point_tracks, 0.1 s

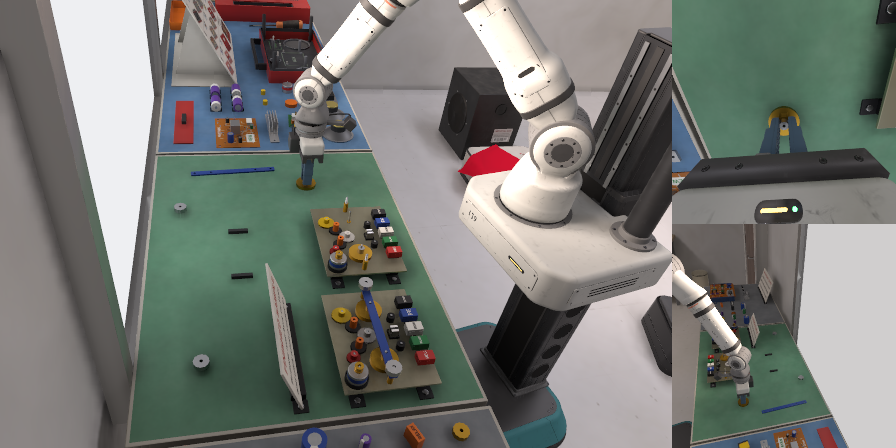R -69 -109 1245, -10 77 63, 20 63 -75, 11. Base. Camera 730, 10 -77 -63
0: (309.0, 131.0, 1.170)
1: (304.5, 172.4, 1.257)
2: (306.6, 180.1, 1.234)
base: (0.000, 0.000, 0.000)

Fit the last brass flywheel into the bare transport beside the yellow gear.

0: (309.8, 129.1, 1.165)
1: (305.6, 172.2, 1.248)
2: (306.9, 177.1, 1.233)
